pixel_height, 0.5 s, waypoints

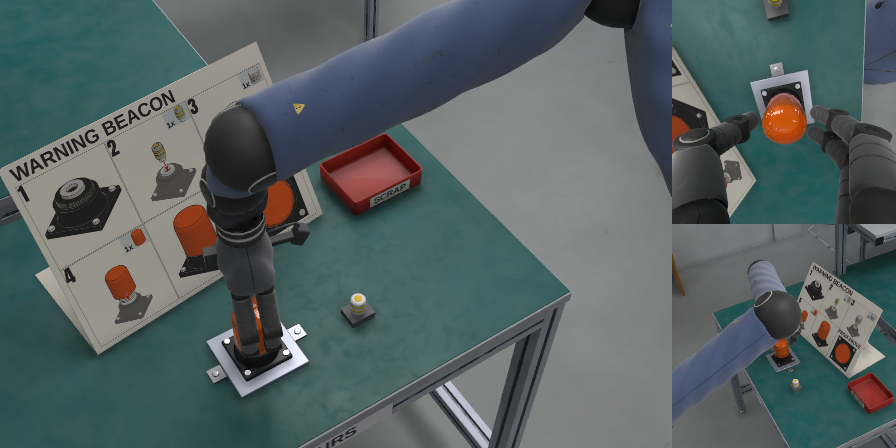R -120 983 697, 0 100 0, 29 0 -96, 66, tips 0 -44 177, 15 44 179, -15 43 178. Camera 1080, 0 75 66, 100 1 0

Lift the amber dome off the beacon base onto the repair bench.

R250315096500611500499t500500500i500500500m500501500
